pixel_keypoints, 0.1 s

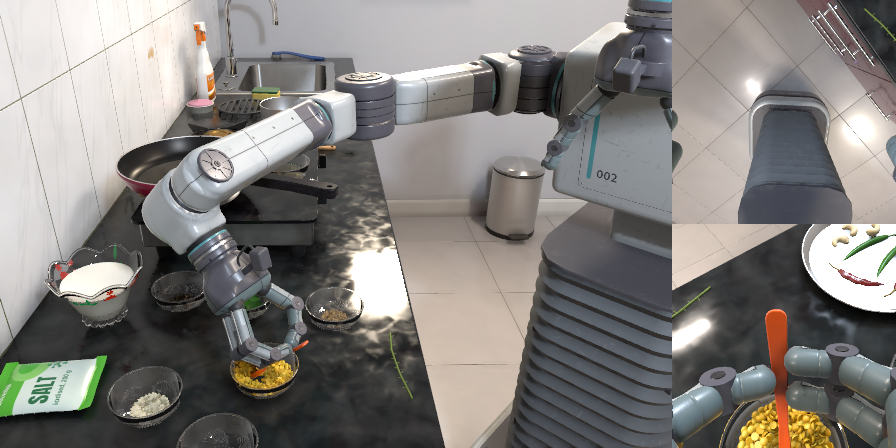R -60 165 725, 60 80 -2, -54 38 -75, 5, tips 0 -13 130, 12 8 131, -12 8 131. L 298 -51 598, 0 89 47, -72 -32 61, 126, tips 0 75 145, 12 -74 147, -12 -74 147. Camera 563, 1 -89 -46

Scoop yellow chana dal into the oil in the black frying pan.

R404580492459692500449705504t500507496i500494497m500494497 L811252500
